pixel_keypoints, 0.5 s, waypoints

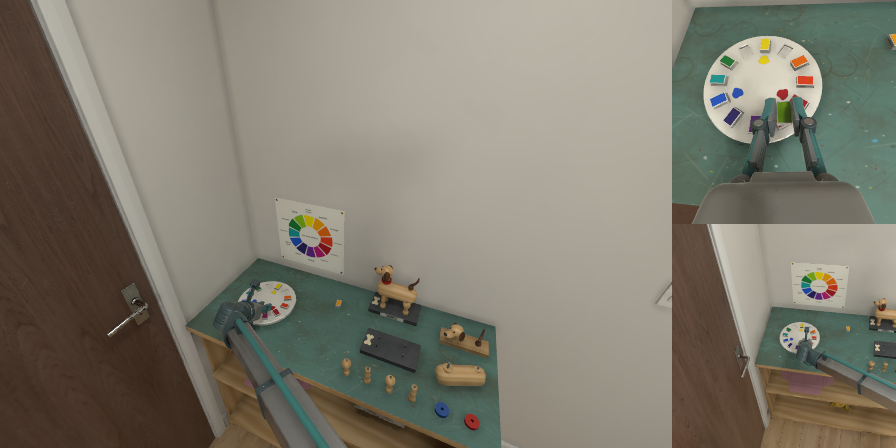R -265 305 1086, 24 14 96, 95 19 -26, 19. Base. Camera 894, 0 -86 -51

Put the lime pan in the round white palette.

R423591610427585597434585607 B500500500
